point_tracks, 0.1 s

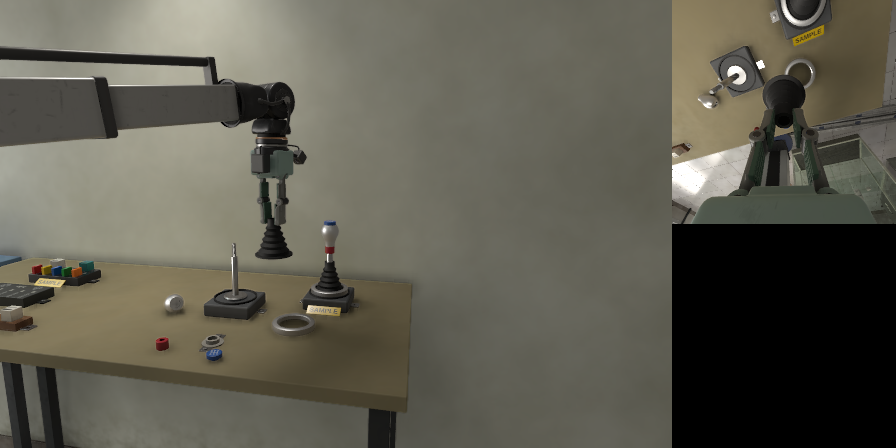R -129 -15 848, -1 98 17, 88 9 -47, 22. Camera 368, 1 -98 -18
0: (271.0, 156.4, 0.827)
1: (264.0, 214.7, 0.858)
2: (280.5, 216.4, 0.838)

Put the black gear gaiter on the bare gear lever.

0: (248.7, 143.8, 0.860)
1: (244.0, 200.5, 0.889)
2: (256.4, 201.6, 0.873)
